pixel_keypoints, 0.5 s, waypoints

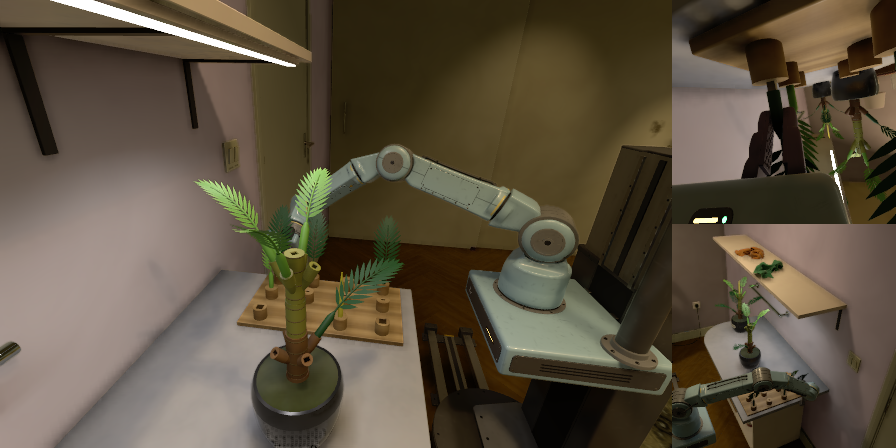R -157 106 912, -27 81 -52, 95 13 -28, 11. Base. Camera 1313, 3 -92 -38

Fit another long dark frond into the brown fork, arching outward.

R459431487450462442457460448 B500500500
